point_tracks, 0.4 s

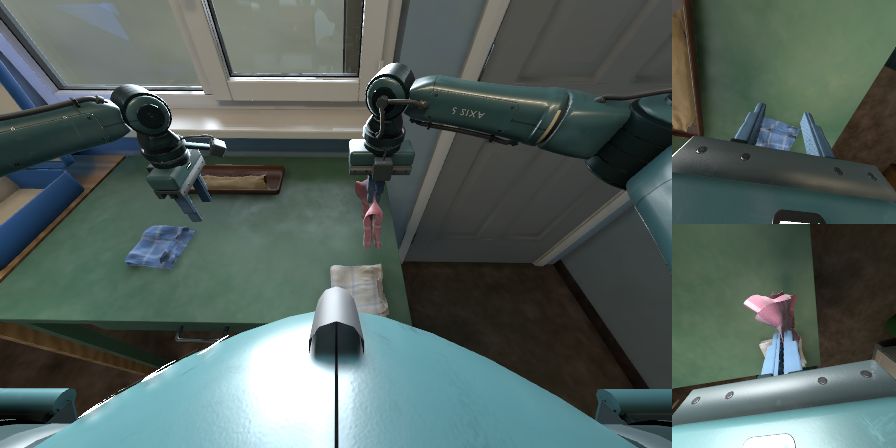R 80 -59 510, 0 65 76, 100 0 0, 3. L -298 -39 526, 0 65 76, 1 76 -65, 50. Base. Head 0 50. Camera 1268, 0 -65 -76
0: (380.8, 144.8, 0.419)
1: (367.2, 195.2, 0.510)
2: (378.1, 195.2, 0.510)
10: (171.0, 158.6, 0.435)
11: (193.4, 217.2, 0.503)
12: (204.9, 194.6, 0.549)
base: (0.000, 0.000, 0.000)
head: (0.001, 0.869)

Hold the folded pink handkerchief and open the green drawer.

0: (380.8, 144.8, 0.419)
1: (367.0, 195.2, 0.510)
2: (378.3, 195.2, 0.510)
base: (-0.005, 0.005, 0.000)
